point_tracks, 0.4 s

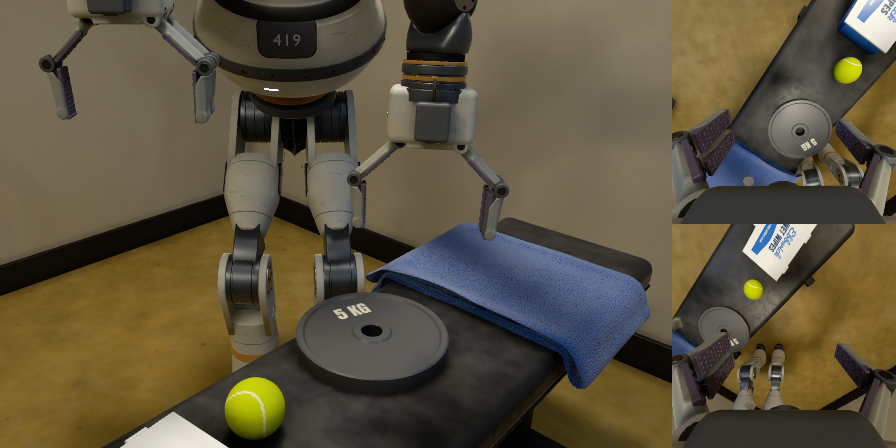R -194 -104 592, -1 91 41, -100 0 -3, 120. L 90 6 639, -3 96 29, -99 -7 10, 120. Camera 938, 1 -91 -41
0: (119.1, -15.7, 0.543)
1: (208.1, 116.8, 0.594)
2: (62.9, 116.4, 0.590)
10: (430.0, 113.7, 0.605)
11: (354.6, 224.6, 0.646)
12: (488.8, 233.4, 0.633)

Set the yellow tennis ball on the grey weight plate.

0: (118.7, -15.4, 0.543)
1: (207.8, 117.0, 0.594)
2: (62.7, 116.7, 0.590)
10: (344.0, 158.2, 0.630)
11: (272.6, 261.6, 0.666)
12: (399.5, 279.4, 0.636)
